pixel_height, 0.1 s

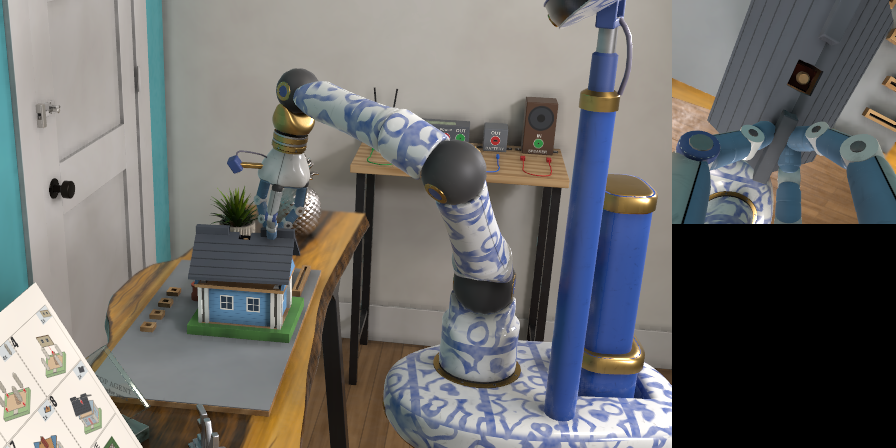R -92 558 1512, -15 99 1, 18 2 98, 5, tips 0 -15 146, 8 6 143, -2 6 144. Base. Camera 753, 1 34 94, 100 -3 0

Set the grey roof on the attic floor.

R274231191500503501523t500529482i472483475m528478470 B500500500
